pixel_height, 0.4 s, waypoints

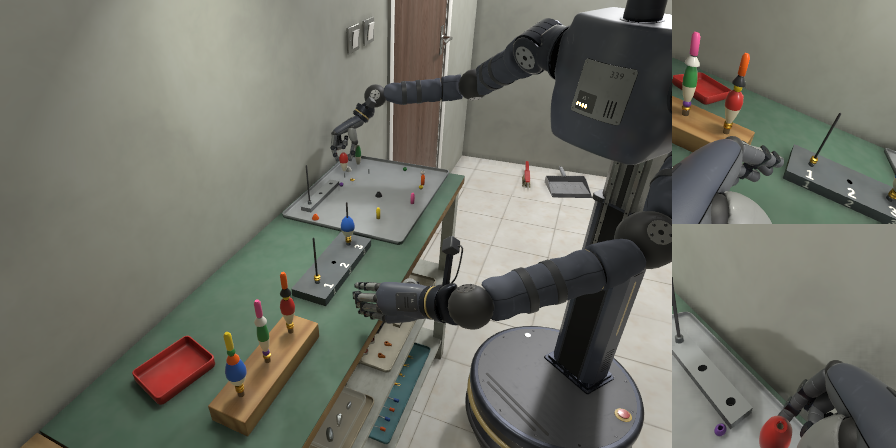R -8 678 1471, -3 93 -37, -100 -2 3, 13, tips 15 28 124, 15 67 125, 6 44 69, -10 40 60, -21 40 54. L 72 644 763, -9 54 84, 100 4 8, 96, tips 15 12 123, 21 -106 124, 4 -106 125, -12 -107 122, -28 -104 102. Base. Camera 755, -3 54 84, 100 5 0

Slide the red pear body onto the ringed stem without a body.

R340155107500500500487t501508498i501491498m500500496r500501497l500502497 L386286111 B500500500
